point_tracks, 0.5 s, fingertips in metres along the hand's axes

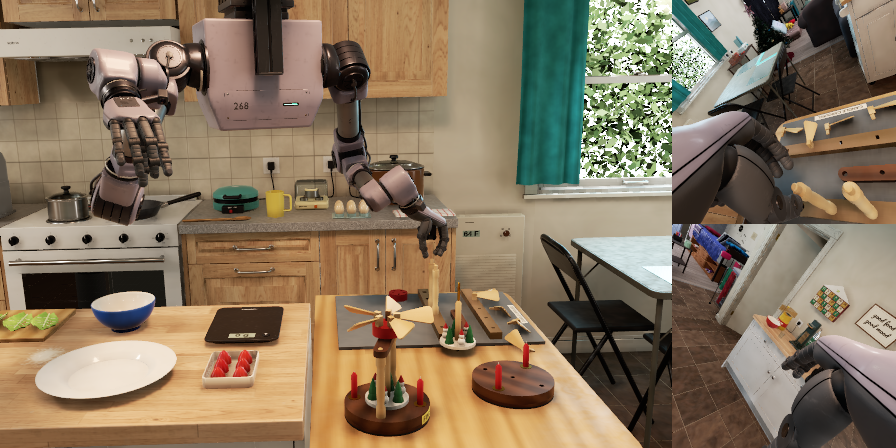R -292 -78 1013, 15 99 -1, 49 -8 -87, 96, tips 15 -12 123, 26 105 124, 5 106 125, -16 106 122, -40 102 103. L 258 75 1719, 2 98 21, -85 12 -51, 27, tips 15 -26 124, 22 -68 125, 5 -68 125, -11 -40 66, -27 -38 59. Base. Camera 1485, -2 -98 -21
0: (138.9, 98.9, 1.014)
1: (141.8, 179.0, 1.063)
2: (159.4, 168.0, 0.962)
3 thumb: (0.015, -0.012, 0.123)
4 index: (0.026, 0.105, 0.124)
5 middle: (0.005, 0.106, 0.125)
6 ring: (-0.016, 0.106, 0.122)
7 little: (-0.040, 0.102, 0.103)
10: (431.9, 207.1, 1.694)
11: (424.4, 252.4, 1.707)
12: (438.1, 249.8, 1.731)
13 thumb: (0.015, -0.026, 0.124)
14 index: (0.022, -0.068, 0.125)
15 middle: (0.005, -0.068, 0.125)
16 ring: (-0.011, -0.040, 0.066)
17 little: (-0.027, -0.038, 0.059)
base: (0.000, 0.000, 0.000)

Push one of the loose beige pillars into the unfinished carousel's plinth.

0: (139.0, 99.0, 1.014)
1: (141.8, 179.1, 1.063)
2: (159.5, 168.1, 0.962)
10: (431.5, 223.9, 1.701)
11: (424.3, 268.8, 1.715)
12: (438.0, 265.8, 1.739)
13 thumb: (0.015, -0.025, 0.124)
14 index: (0.022, -0.069, 0.125)
16 ring: (-0.012, -0.041, 0.065)
